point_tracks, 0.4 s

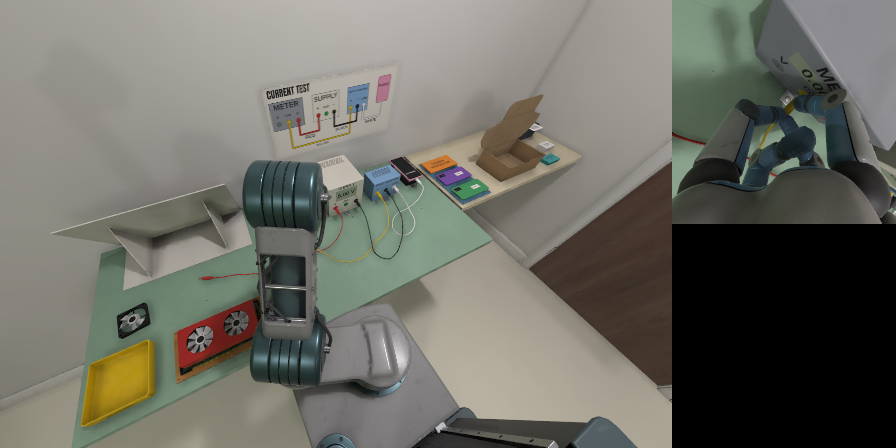R -128 22 861, -21 24 95, 88 -37 29, 0, tips 0 -10 155, 30 0 158, 0 5 154, 24 0 99. Base. Head -28 51. Camera 736, 0 -62 -78
0: (302.6, 220.8, 0.747)
1: (297.4, 230.0, 0.858)
2: (302.5, 227.9, 0.864)
3: (0.000, -0.010, 0.155)
4: (0.030, 0.000, 0.158)
5: (0.000, 0.005, 0.154)
6: (0.024, 0.000, 0.099)
base: (0.000, 0.000, 0.000)
head: (-0.482, 0.897)

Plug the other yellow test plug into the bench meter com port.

0: (302.2, 220.1, 0.749)
1: (295.1, 230.4, 0.857)
2: (304.2, 226.7, 0.867)
3: (0.000, -0.022, 0.158)
4: (0.039, 0.000, 0.159)
5: (0.000, 0.013, 0.155)
head: (-0.480, 0.897)
